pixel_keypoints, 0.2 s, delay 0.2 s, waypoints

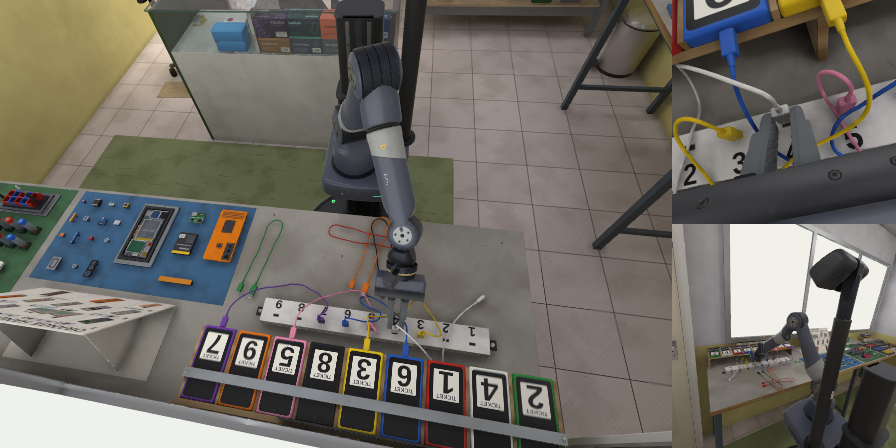R 140 233 842, -6 97 24, -98 -9 15, 15. Base. Camera 908, -8 -54 -84

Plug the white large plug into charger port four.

R563575503563647505554646502 B500499500
